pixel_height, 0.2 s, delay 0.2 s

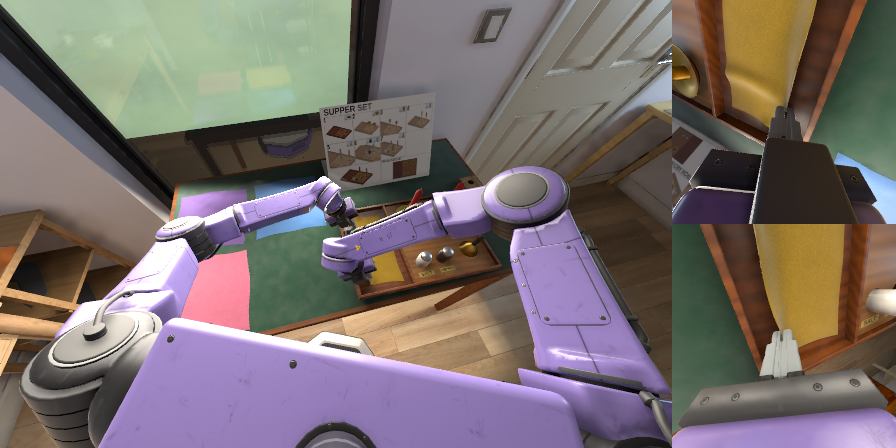R 94 658 233, 41 91 9, 89 -42 19, 2. L 55 659 409, 41 91 9, -89 42 -19, 2. Base. Head 10 58. Camera 689, 0 85 53, 100 0 0

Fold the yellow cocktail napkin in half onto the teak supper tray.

R365273030500500500513 L351224030500500500513 B500500500 E500500
